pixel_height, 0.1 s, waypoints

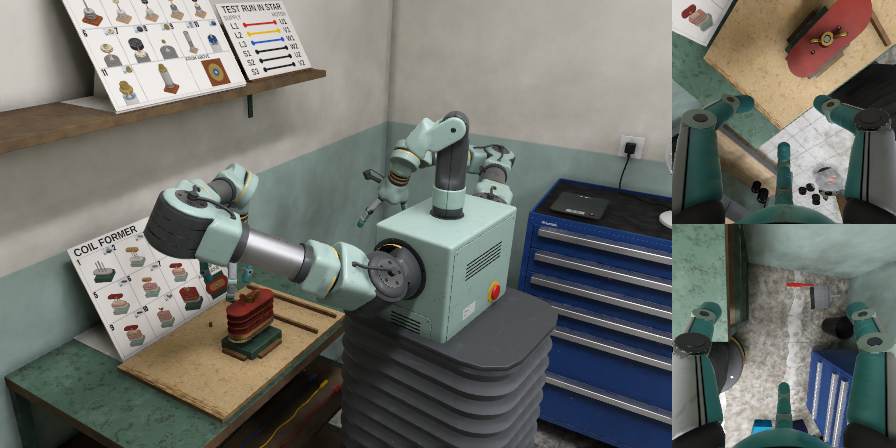R 151 672 1646, -21 91 36, 83 -2 55, 142, tips 0 -82 147, 71 41 147, -71 41 147. L -229 633 1156, -14 99 8, 72 4 70, 76, tips 0 46 147, 40 -23 146, -39 -23 146. Camera 878, 1 39 92, 100 -1 0

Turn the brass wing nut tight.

R382216206500500500500t500500500i500500500m500500500 L225284246499500500501t500500500i500500500m500500500
